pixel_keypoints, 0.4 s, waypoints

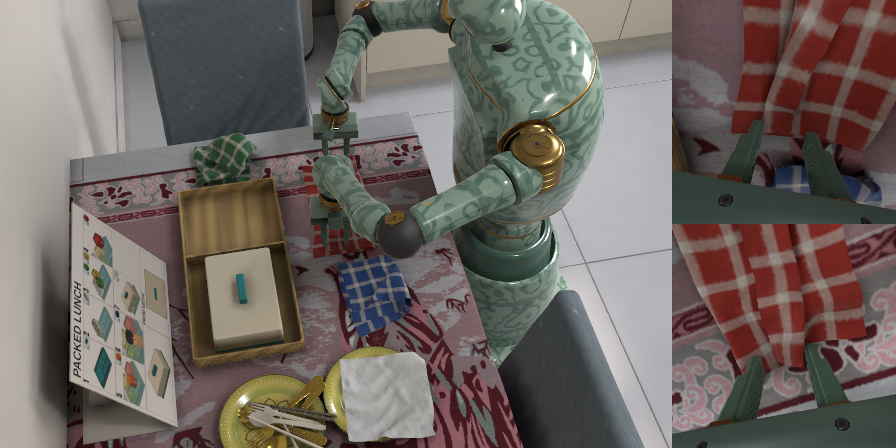R 0 -173 2154, 2 72 69, -100 5 -2, 40. L -1 38 1991, 2 72 69, 100 -4 2, 39. Base. Camera 1629, -1 -61 -79

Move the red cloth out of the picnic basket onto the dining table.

R494319480509377481482378481 L495445478511502479481504479 B500500500
